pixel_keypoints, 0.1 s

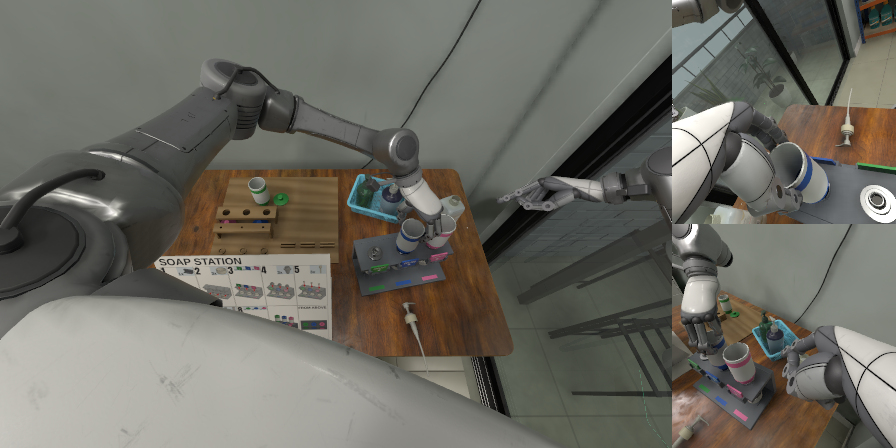R 452 -16 651, -48 70 53, -43 -71 56, 0, tips 27 85 103, 30 114 134, 5 43 70, -11 40 63. L 202 14 708, 0 54 84, -78 -53 34, 50, tips 13 -17 134, 26 -83 136, 7 -82 136, -11 -47 60. Base. Head 22 58. Camera 847, 0 -53 -85

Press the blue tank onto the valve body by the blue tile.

R732430500t500500499i500504498m500500500r500500501 L588465501566499497584515505t501473494i498514498m500512497r500501500
